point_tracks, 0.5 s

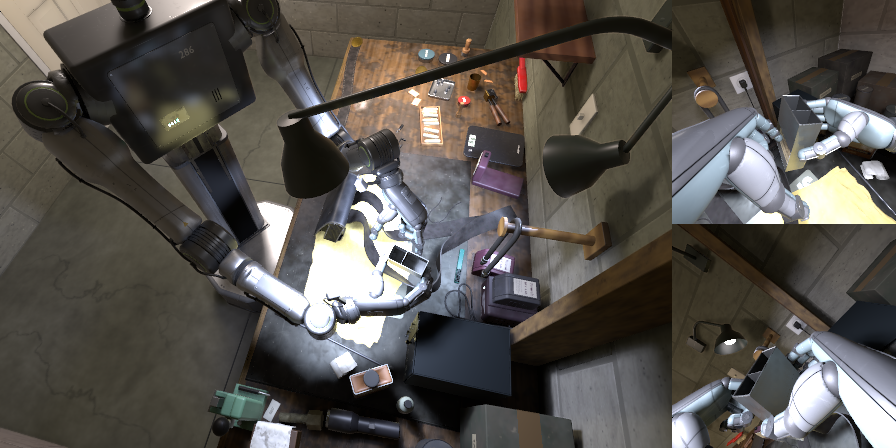R 173 99 846, 51 -75 41, 86 42 -29, 80, tips 18 3 148, 24 101 150, 5 102 149, -16 101 145, -33 100 130. L 150 54 885, -16 75 64, -86 -42 29, 70, tips 18 5 148, 18 -115 149, 8 -52 88, -12 -48 78, -25 -46 71. Camera 1886, -5 -50 -87
0: (384.4, 306.8, 0.797)
1: (388.3, 254.8, 0.861)
2: (426.7, 273.9, 0.831)
3: (0.018, 0.003, 0.148)
4: (0.024, 0.101, 0.150)
5: (0.005, 0.102, 0.149)
6: (-0.016, 0.101, 0.145)
7: (-0.033, 0.100, 0.130)
10: (408.8, 206.9, 0.809)
11: (378.8, 236.5, 0.898)
12: (411.5, 252.4, 0.872)
13: (0.018, 0.005, 0.148)
14: (0.018, -0.115, 0.149)
15: (0.008, -0.052, 0.088)
16: (-0.012, -0.048, 0.078)
17: (-0.025, -0.046, 0.071)

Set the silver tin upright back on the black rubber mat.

0: (385.0, 304.9, 0.788)
1: (391.3, 255.6, 0.857)
2: (424.0, 271.9, 0.832)
3: (0.019, 0.024, 0.147)
4: (0.024, 0.090, 0.149)
5: (0.005, 0.096, 0.148)
6: (-0.015, 0.098, 0.145)
10: (423.4, 193.0, 0.784)
11: (389.7, 226.9, 0.866)
12: (423.9, 243.0, 0.840)
13: (0.018, 0.004, 0.148)
